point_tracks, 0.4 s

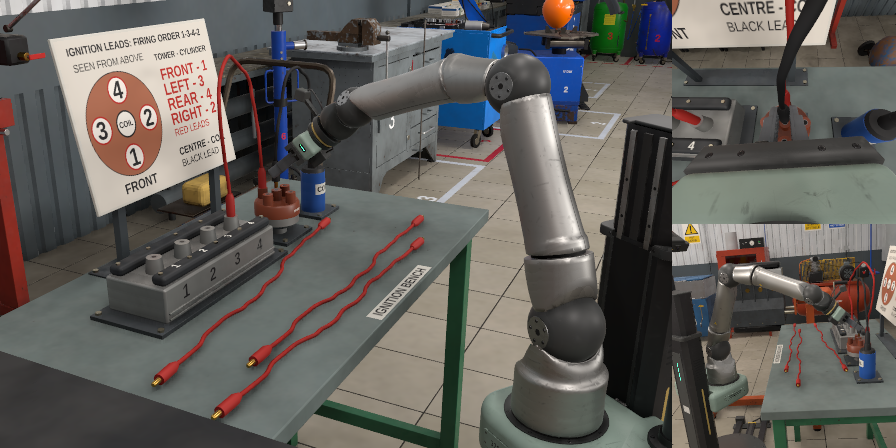R -120 -113 1544, -71 50 49, 36 -34 87, 15. Base. Camera 1397, 0 -94 -35
0: (317.5, 136.2, 1.485)
1: (273.2, 170.9, 1.529)
2: (280.5, 166.2, 1.559)
base: (0.000, 0.000, 0.000)

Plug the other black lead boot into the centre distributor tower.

0: (317.8, 145.4, 1.491)
1: (275.4, 178.7, 1.541)
2: (279.5, 175.9, 1.559)
